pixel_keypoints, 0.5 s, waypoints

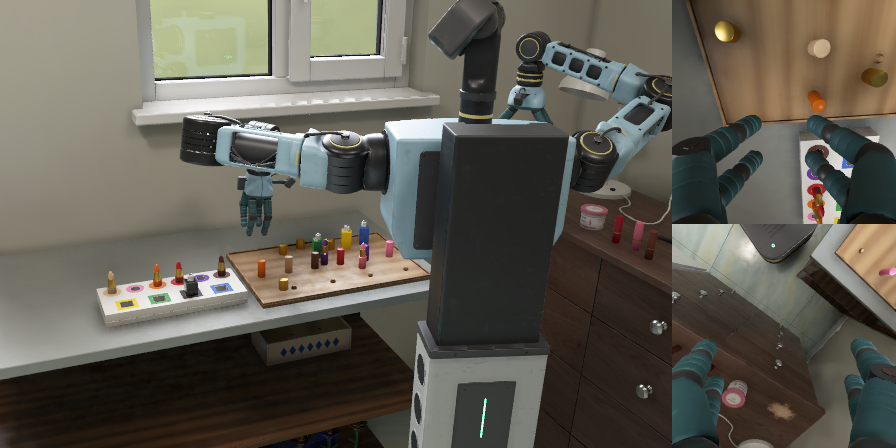R 446 -200 1732, -3 93 36, -88 -20 44, 112, tips 19 -66 131, 19 66 131, -19 66 131, -19 -66 131. L -199 4 1755, -12 94 32, 33 35 -88, 38, tips 19 27 131, 19 -27 131, -19 -28 131, -19 28 131. Base. Camera 1552, 3 -93 -36

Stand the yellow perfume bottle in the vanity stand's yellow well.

R690300500711381500657369500r500500500 L496413565490486563486473566t500500500i500500500m500500500r500500500 B500500500
